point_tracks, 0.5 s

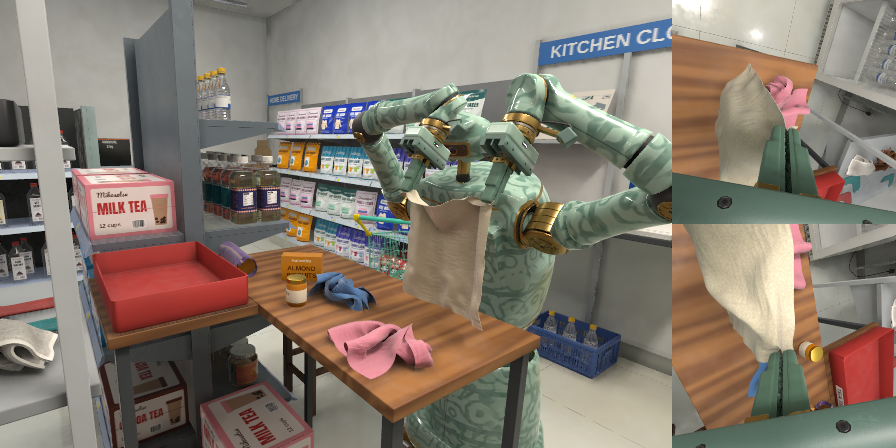R 157 -80 882, -43 90 -11, -69 -40 -60, 1. L 274 -47 720, -42 90 -11, -70 -40 -59, 2. Base. Camera 374, 2 -98 -20
0: (429.1, 138.2, 0.895)
1: (409.9, 188.6, 0.888)
2: (404.1, 184.1, 0.876)
10: (514.0, 137.3, 0.734)
11: (486.1, 193.7, 0.714)
12: (491.9, 199.1, 0.727)
base: (0.000, 0.000, 0.000)

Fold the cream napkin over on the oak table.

0: (429.1, 138.2, 0.895)
1: (409.7, 188.4, 0.888)
2: (404.3, 184.3, 0.876)
10: (514.0, 137.2, 0.734)
11: (486.3, 193.9, 0.714)
12: (491.7, 198.9, 0.726)
